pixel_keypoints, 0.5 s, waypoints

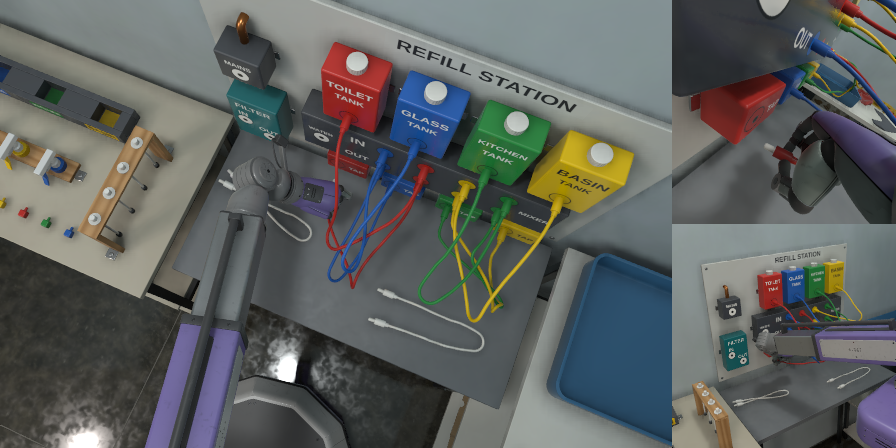R -10 -64 1224, 15 6 99, 96 23 -16, 0, tips 17 37 103, 19 59 104, 7 33 70, -8 29 65, -17 31 56. Base. Camera 2017, -1 -25 -97

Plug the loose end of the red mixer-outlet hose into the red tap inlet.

R485430472487431475499438475t505523483i506476479m500500500r500500499l500500500 B500500500
